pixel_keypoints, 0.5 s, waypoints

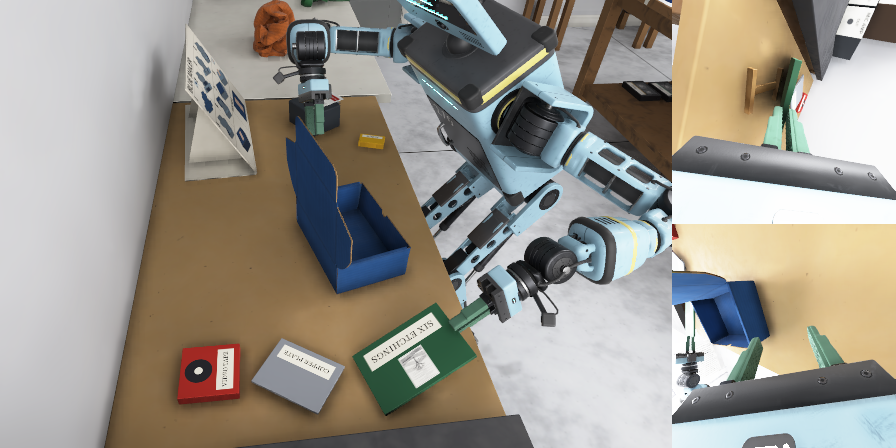R -54 -241 1333, 5 99 16, -35 -13 93, 64. L 223 184 953, -82 57 -2, -37 -57 -74, 7. Base. Camera 841, 3 -75 -66

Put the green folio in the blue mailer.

R476287500 L635543351588622411595624404 B500500500
